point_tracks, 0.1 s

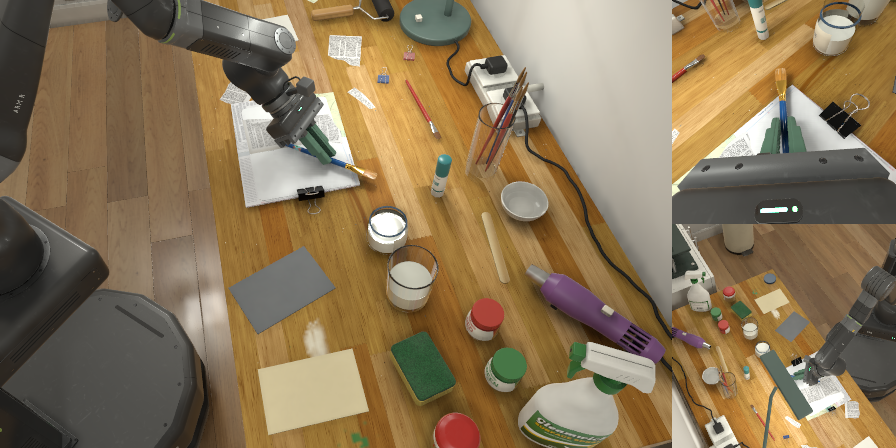R -18 -134 1118, 60 67 43, -45 73 -51, 10. Camera 871, 0 -57 -82
0: (285.9, 106.4, 1.065)
1: (329.1, 148.4, 1.125)
2: (321.9, 158.9, 1.110)

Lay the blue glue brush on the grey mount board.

0: (281.9, 99.7, 1.045)
1: (327.9, 140.7, 1.104)
2: (322.1, 150.4, 1.091)
